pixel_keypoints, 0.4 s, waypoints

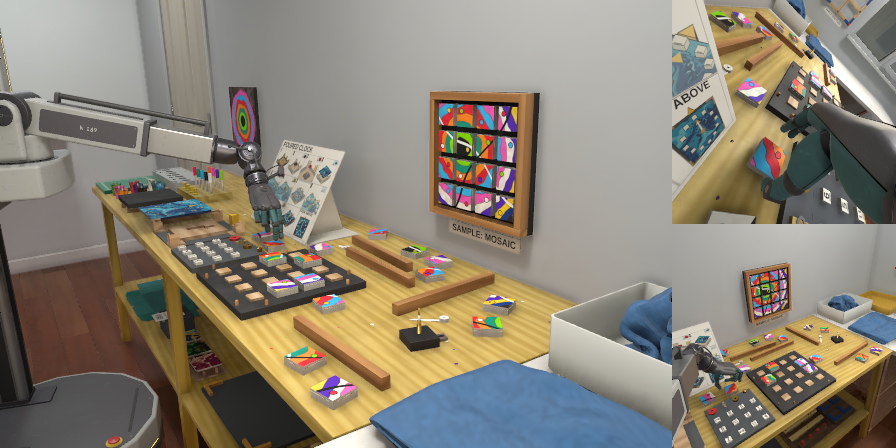R -177 21 1610, 5 96 27, 43 22 -88, 72, tips 15 4 122, 24 91 123, 6 91 123, -9 31 78, -18 32 70. Base. Camera 1289, -4 -96 -26

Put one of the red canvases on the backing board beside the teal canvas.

R434456503433514499442525505t500505500i500491500m500493500r500500500l500500500 B500500500
